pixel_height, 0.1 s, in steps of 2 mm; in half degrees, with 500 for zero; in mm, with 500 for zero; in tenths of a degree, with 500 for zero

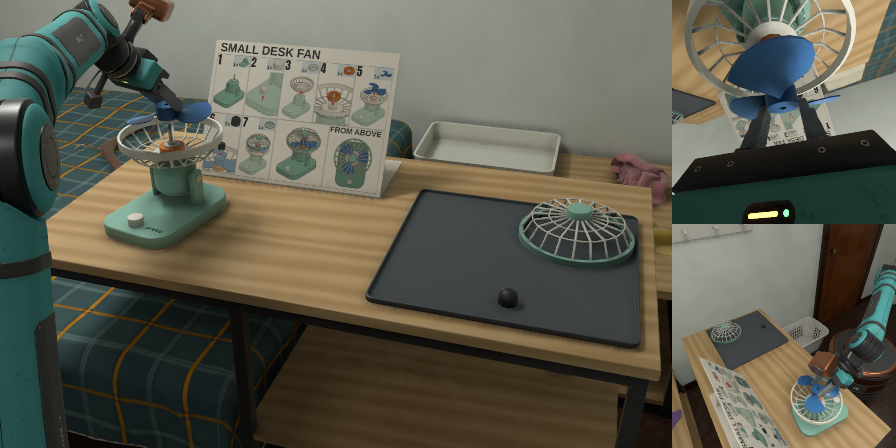R -329 492 1375, 38 74 55, -82 0 57, 40. Base. Camera 1506, -1 49 87, 100 2 0

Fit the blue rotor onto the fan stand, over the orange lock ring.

R166101506500500500490 B500500500
